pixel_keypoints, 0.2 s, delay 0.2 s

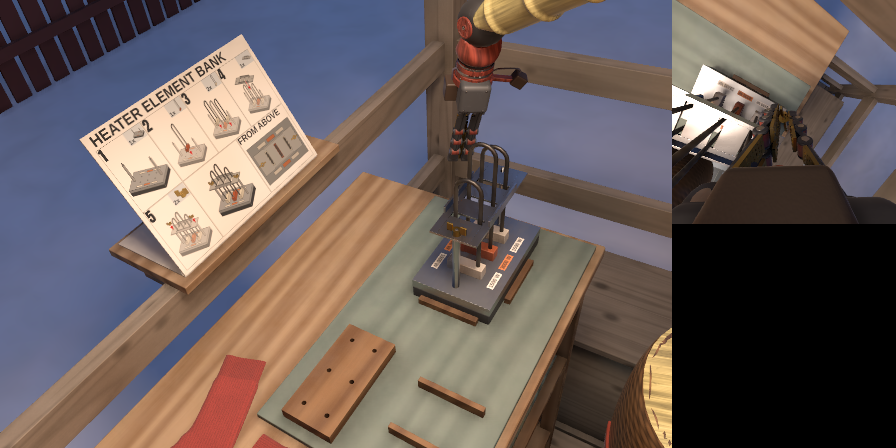R 242 -148 1194, 2 65 76, 1 -76 65, 13. Camera 936, -12 -74 -66

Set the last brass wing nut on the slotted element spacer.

R671296483665384479664373473
